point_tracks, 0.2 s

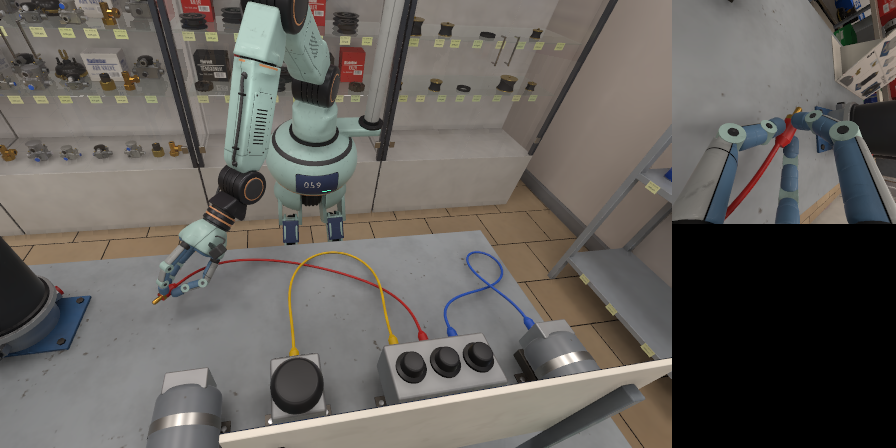R -322 129 643, -51 85 -14, -85 -52 -12, 15, tips 0 -7 144, 15 9 146, -13 17 147. Base. Camera 1480, 7 -73 -68
0: (206.1, 236.1, 0.660)
1: (180.0, 292.4, 0.645)
2: (164.2, 283.7, 0.641)
3: (0.000, -0.007, 0.144)
4: (0.015, 0.009, 0.146)
5: (-0.013, 0.017, 0.147)
base: (0.000, 0.000, 0.000)

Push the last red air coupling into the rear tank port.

0: (210.4, 241.9, 0.648)
1: (187.6, 300.9, 0.629)
2: (177.4, 297.1, 0.625)
3: (0.000, 0.007, 0.136)
5: (0.000, -0.004, 0.137)
